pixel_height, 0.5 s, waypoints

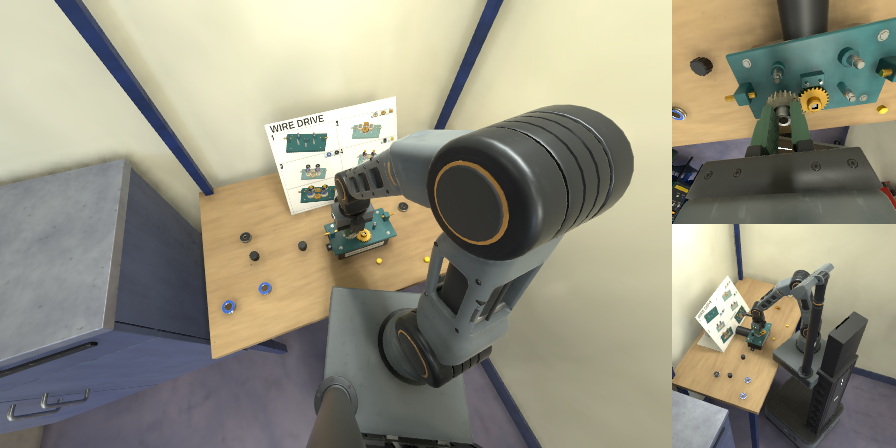R 40 583 329, 0 100 0, 94 0 33, 18. Base. Head 5 60. Camera 716, 0 86 51, 100 0 0

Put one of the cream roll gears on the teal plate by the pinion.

R349229120500500500493 B500500500
